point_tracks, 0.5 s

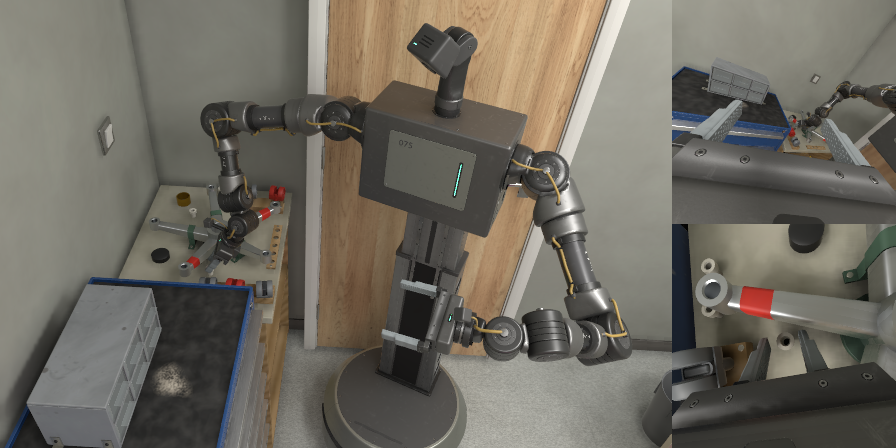R -399 126 1861, -58 62 52, 1 -64 77, 40. L 123 171 1168, -92 -22 31, 37 -75 55, 110. Base. Camera 1360, 4 -76 -64
0: (228.3, 239.9, 1.798)
1: (208.3, 269.2, 1.838)
2: (211.5, 256.2, 1.884)
10: (455.7, 325.1, 1.130)
11: (406.2, 282.3, 1.204)
12: (386.0, 336.1, 1.132)
base: (0.000, 0.000, 0.000)

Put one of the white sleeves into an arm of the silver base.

0: (226.3, 242.9, 1.806)
1: (206.5, 272.0, 1.846)
2: (209.7, 259.0, 1.891)
10: (455.8, 325.0, 1.130)
11: (406.4, 282.2, 1.204)
12: (386.2, 336.0, 1.132)
